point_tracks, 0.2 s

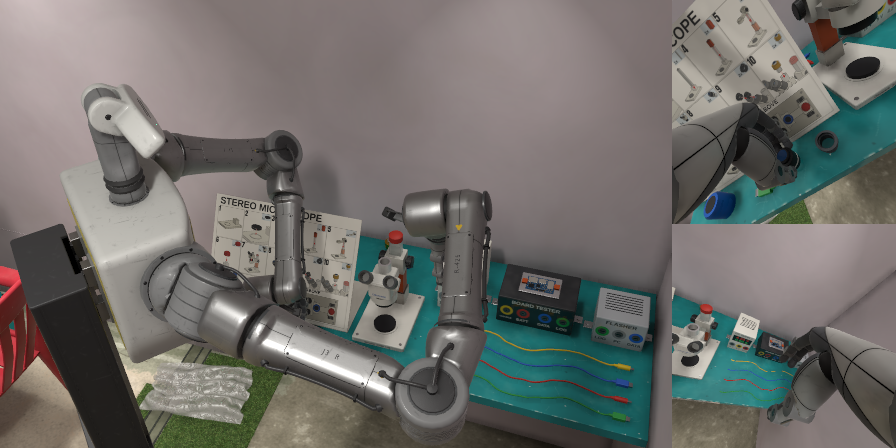R 226 81 1371, 6 78 62, 66 -50 57, 69, tips 12 8 134, 26 94 136, 7 94 135, -11 44 71. L -104 255 1799, 7 78 62, -36 60 -71, 26, tips 15 -28 134, 25 -70 136, 7 -70 136, -11 -43 72. Base. Camera 1362, -7 -78 -62
0: (452.3, 216.3, 1.297)
1: (436.7, 276.5, 1.346)
2: (462.1, 252.4, 1.397)
3: (0.012, 0.008, 0.134)
4: (0.026, 0.094, 0.136)
5: (0.007, 0.094, 0.135)
6: (-0.011, 0.044, 0.071)
10: (289.6, 288.0, 1.725)
11: (291.3, 327.7, 1.783)
12: (298.4, 315.3, 1.816)
13: (0.015, -0.028, 0.134)
14: (0.025, -0.070, 0.136)
15: (0.007, -0.070, 0.136)
16: (-0.011, -0.043, 0.072)
base: (0.000, 0.000, 0.000)

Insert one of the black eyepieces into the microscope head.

0: (452.2, 216.3, 1.297)
1: (436.6, 276.5, 1.346)
2: (462.1, 252.3, 1.397)
3: (0.012, 0.009, 0.134)
4: (0.026, 0.093, 0.136)
10: (289.6, 288.0, 1.725)
11: (292.5, 325.5, 1.789)
12: (297.1, 317.4, 1.810)
13: (0.015, -0.027, 0.134)
14: (0.025, -0.064, 0.136)
